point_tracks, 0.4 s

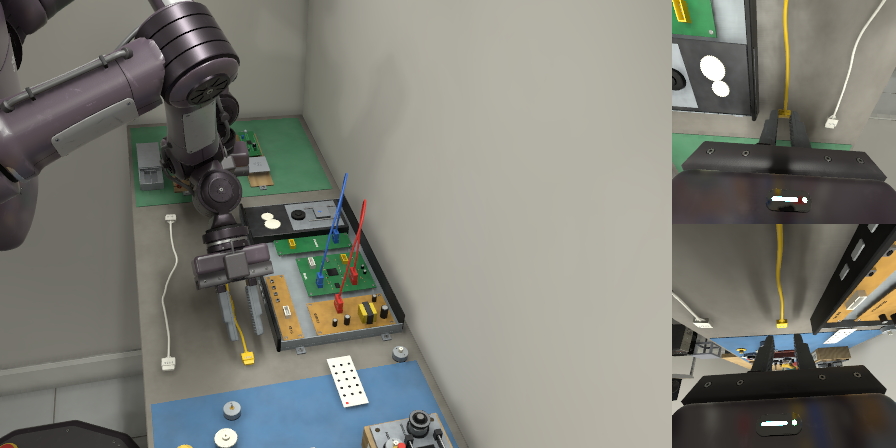R -135 158 1002, 21 97 -6, 92 -18 34, 28. L -222 -39 1259, -9 77 63, -96 10 -25, 16. Base. Camera 774, 7 -80 -59
0: (227.8, 250.2, 1.009)
1: (228.7, 332.7, 0.994)
2: (259.6, 325.2, 1.009)
10: (215.0, 148.4, 1.184)
11: (206.9, 203.2, 1.255)
12: (226.3, 201.4, 1.264)
base: (0.000, 0.000, 0.000)

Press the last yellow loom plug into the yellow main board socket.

0: (227.8, 251.2, 1.007)
1: (228.9, 333.8, 0.992)
2: (259.8, 326.2, 1.008)
10: (215.0, 148.7, 1.182)
11: (211.3, 203.2, 1.255)
12: (222.1, 202.2, 1.260)
